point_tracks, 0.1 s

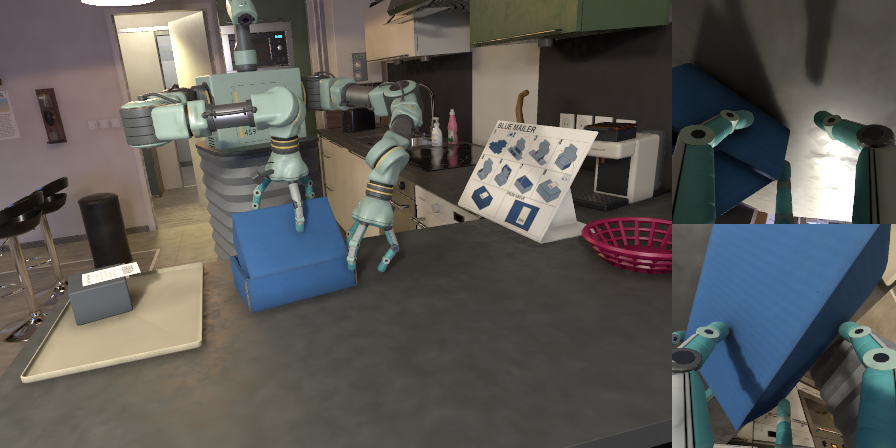R -108 -27 1084, 0 88 47, -40 -43 81, 134, tips 0 -75 146, 65 37 147, -64 37 146. L 59 85 1068, -23 96 15, 97 22 6, 77, tips 0 46 146, 41 -24 146, -40 -23 147. Base. Camera 451, -9 -95 -30
0: (285.1, 161.8, 1.028)
1: (299.1, 225.6, 1.022)
2: (278.0, 198.3, 1.147)
3: (0.000, -0.075, 0.146)
4: (0.065, 0.037, 0.147)
5: (-0.064, 0.037, 0.146)
10: (373.6, 209.4, 1.049)
11: (381.7, 265.3, 1.071)
12: (340.0, 256.0, 1.065)
13: (0.000, 0.046, 0.146)
14: (0.041, -0.024, 0.146)
15: (-0.040, -0.023, 0.147)
base: (0.000, 0.000, 0.000)

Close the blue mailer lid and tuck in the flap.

0: (285.4, 170.4, 1.040)
1: (301.2, 232.4, 1.021)
2: (280.4, 210.4, 1.152)
4: (0.064, 0.037, 0.147)
5: (-0.065, 0.037, 0.147)
10: (373.7, 209.8, 1.050)
11: (381.6, 265.6, 1.071)
12: (340.1, 256.4, 1.065)
14: (0.041, -0.023, 0.146)
